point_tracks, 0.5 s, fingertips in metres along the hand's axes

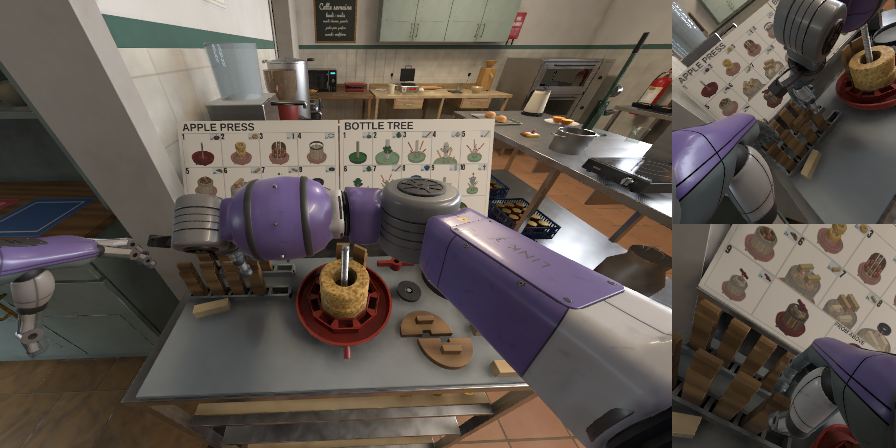R -194 90 510, 0 79 61, 4 -61 79, 23, tips 15 28 125, 24 65 125, 6 66 125, -10 40 66. L -339 111 326, 0 79 61, -30 58 -75, 96, tips 15 24 116, 21 -118 116, 4 -118 118, -13 -119 114. Base. Head -12 38. Camera 518, 0 -79 -61
0: (235.7, 220.7, 0.436)
1: (246.7, 269.9, 0.493)
2: (253.0, 255.7, 0.527)
3 thumb: (0.015, 0.028, 0.125)
4 index: (0.024, 0.065, 0.125)
5 middle: (0.006, 0.066, 0.125)
6 ring: (-0.010, 0.040, 0.066)
10: (35.1, 236.9, 0.253)
11: (52.8, 337.4, 0.283)
12: (140.7, 269.4, 0.370)
13 thumb: (0.015, 0.024, 0.116)
14 index: (0.021, -0.118, 0.116)
15 middle: (0.004, -0.118, 0.118)
16 ring: (-0.013, -0.119, 0.114)
base: (0.000, 0.000, 0.000)
head: (-0.210, 0.662)

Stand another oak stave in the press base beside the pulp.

0: (235.5, 220.8, 0.438)
1: (248.2, 265.9, 0.504)
2: (251.2, 259.3, 0.519)
3 thumb: (0.015, 0.039, 0.125)
4 index: (0.024, 0.055, 0.125)
5 middle: (0.006, 0.058, 0.125)
14 index: (0.021, -0.118, 0.117)
15 middle: (0.003, -0.118, 0.118)
head: (-0.208, 0.663)
